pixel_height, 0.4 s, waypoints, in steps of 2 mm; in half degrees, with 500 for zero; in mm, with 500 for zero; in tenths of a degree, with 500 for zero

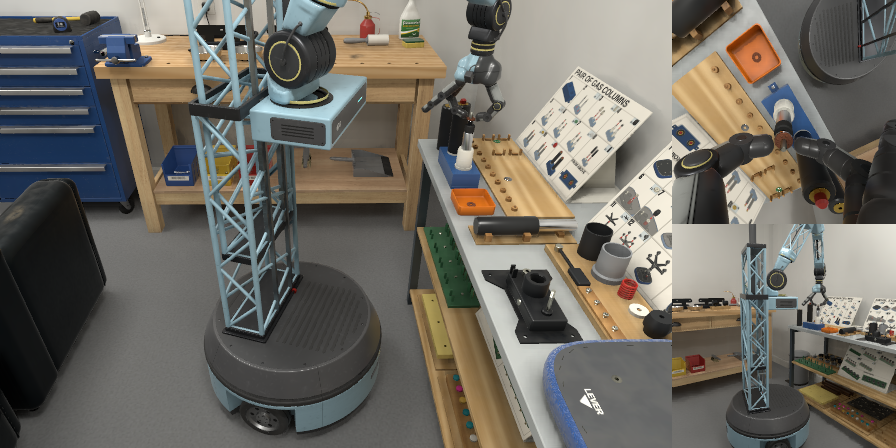R 379 489 1284, 0 100 0, -83 0 55, 23, tips 0 -24 158, 30 125 157, 0 22 160, -30 125 157. Base. Camera 1450, 0 55 84, 100 -1 0

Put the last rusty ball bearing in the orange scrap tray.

R470117481500500500495t500504500i500500500m500496500r500500500 B500500500
